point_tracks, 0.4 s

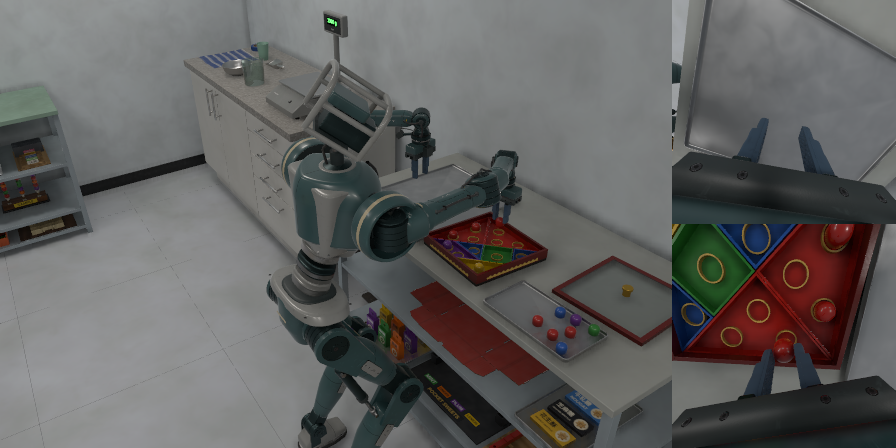R 546 -21 1995, 5 86 51, -69 -34 64, 28. L 305 -186 2181, 5 85 52, 75 -38 54, 43. Base. Camera 1118, -5 -85 -52
0: (502.8, 184.3, 1.933)
1: (505.9, 219.0, 1.979)
2: (493.4, 214.2, 2.010)
10: (419.7, 141.0, 2.119)
11: (424.9, 168.7, 2.198)
12: (413.2, 174.5, 2.164)
base: (0.000, 0.000, 0.000)

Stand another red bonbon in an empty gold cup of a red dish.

0: (502.0, 189.1, 1.948)
1: (504.8, 223.3, 1.995)
2: (493.1, 218.7, 2.024)
